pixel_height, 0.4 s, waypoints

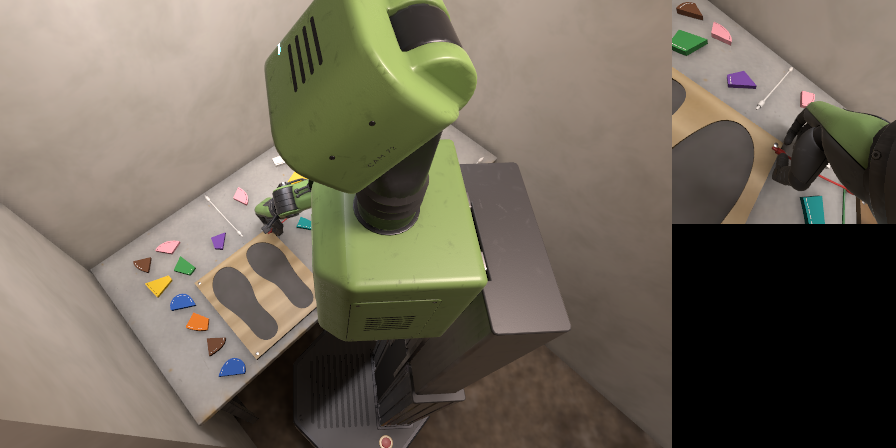R -177 1081 593, 9 99 -13, -71 16 69, 7, tips 18 31 107, 18 63 108, 7 43 74, -10 40 66. Base. Camera 1105, 1 87 49, 100 -1 0

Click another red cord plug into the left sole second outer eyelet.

R271226038501500500500t500500500i500500500m500500500r500500500
